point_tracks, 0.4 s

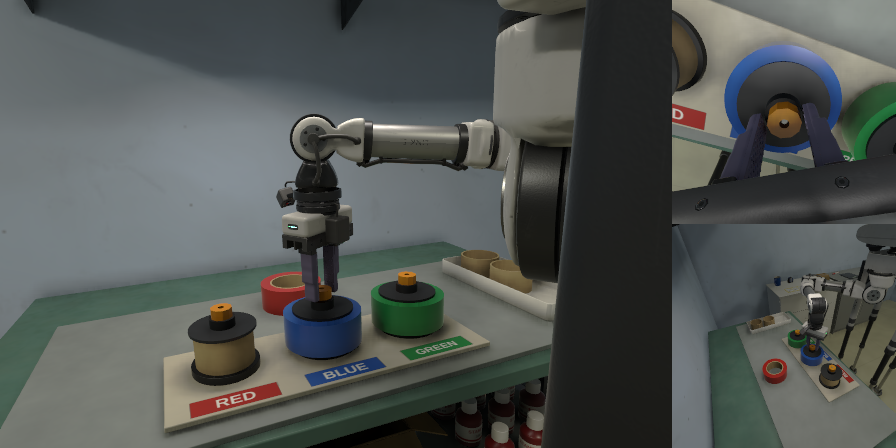R -22 97 643, 4 98 21, 59 -19 78, 36. Base. Camera 1140, -4 -98 -21
0: (317.3, 209.5, 0.618)
1: (309.0, 292.9, 0.621)
2: (331.8, 281.5, 0.665)
base: (0.000, 0.000, 0.000)

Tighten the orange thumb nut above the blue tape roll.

0: (317.6, 209.7, 0.617)
1: (317.7, 289.6, 0.634)
2: (323.8, 285.1, 0.651)
